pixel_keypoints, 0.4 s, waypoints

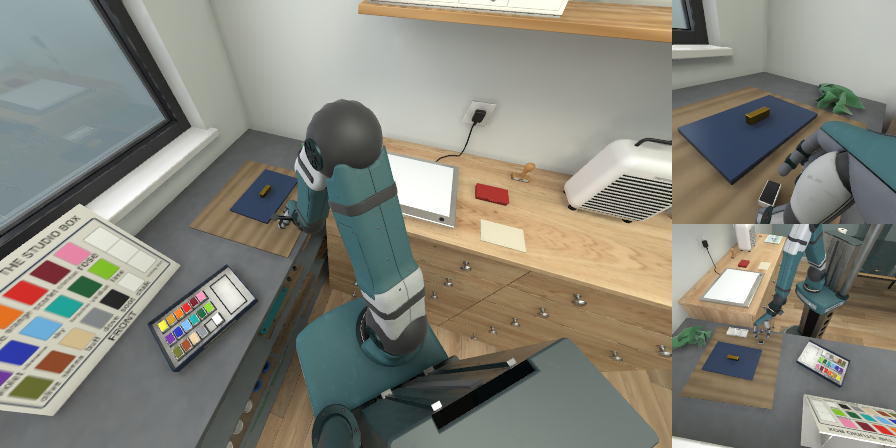R -195 -14 826, -58 45 68, 6 -81 59, 25, tips 15 19 125, 15 75 126, 6 43 74. Base. Camera 710, 0 -59 -81

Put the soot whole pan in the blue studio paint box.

R461472536444504529448487535t500500500i500500500m500500500
